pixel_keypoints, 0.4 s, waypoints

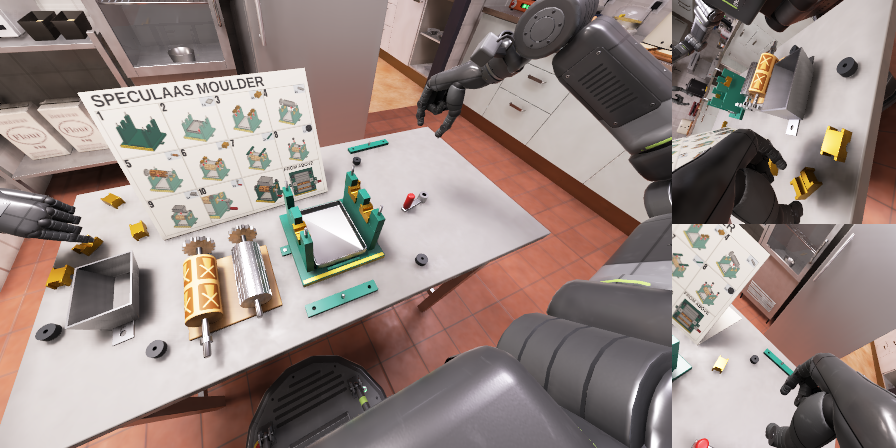R 211 -221 501, -6 60 80, -54 -69 48, 23, tips 15 20 125, 15 73 126, 6 44 74, -10 40 66, -21 40 59. L -546 25 466, 1 32 95, -98 -21 8, 26, tips 15 -18 124, 15 -76 125, 7 -43 74, -10 -40 66, -22 -39 59. Base. Camera 1267, 6 -60 -80

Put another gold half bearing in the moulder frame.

R618258500600360497584344503t500500500i500500500m500500500r500500499l499500500 L153486499227513500248520499t500500500i500500500m500500500r500500500l500500500 B500500500
